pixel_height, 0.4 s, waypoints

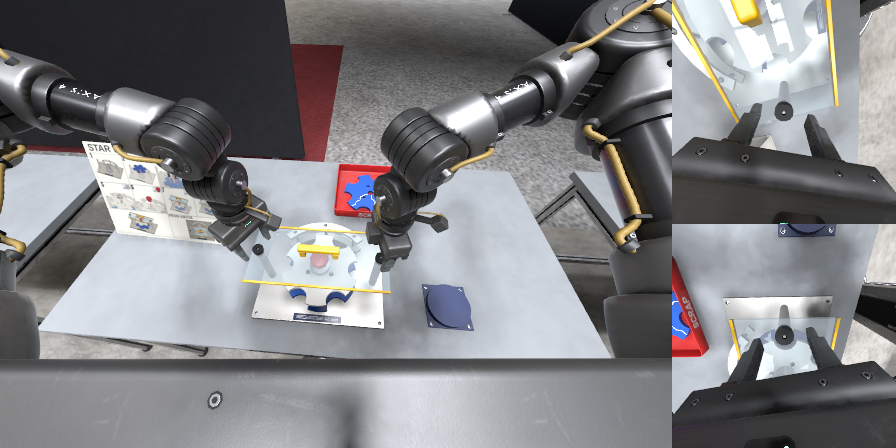R 106 464 248, 0 100 0, 13 0 -99, 60. L -193 464 271, 0 100 0, -56 0 -83, 60. Base. Head 0 54. Camera 642, 0 81 58, 100 0 0

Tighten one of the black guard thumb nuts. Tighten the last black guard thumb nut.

R395234231500480500500 L239228231500480500500 B500500500
